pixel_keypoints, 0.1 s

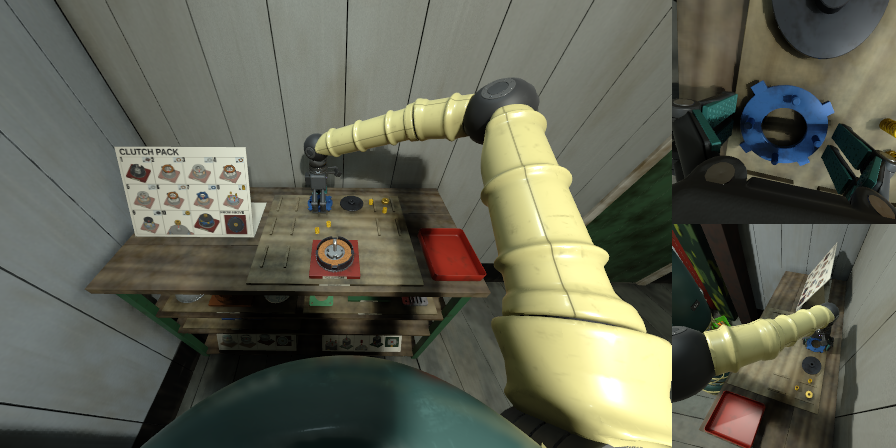R -62 -86 894, 0 71 71, -1 71 -71, 112. Base. Head -5 45. Camera 1394, 0 -71 -71

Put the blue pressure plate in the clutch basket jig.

R482428500484453493483481507 B500500500
